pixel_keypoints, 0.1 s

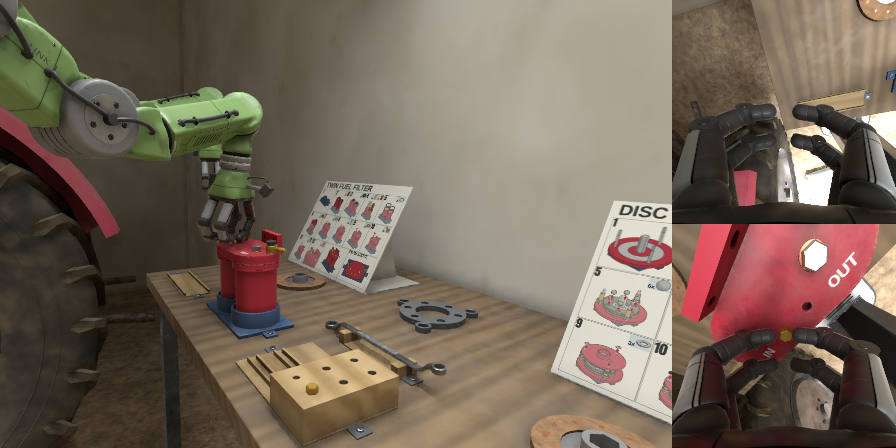R -225 38 821, -15 97 18, -33 12 -94, 15, tips 19 -15 131, 18 16 132, -18 14 130, -18 -15 130. L -368 -95 1180, -2 99 13, 33 13 -93, 15, tips 19 15 131, 18 -16 131, -18 -15 131, -18 16 131. Base. Camera 1109, 2 -99 -14

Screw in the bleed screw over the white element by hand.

R397440499390525486389529492t500500500i500498499m500500500r500501500 L375390500376451496375450504t500500500i500500500m500501500r500500500 B500500500
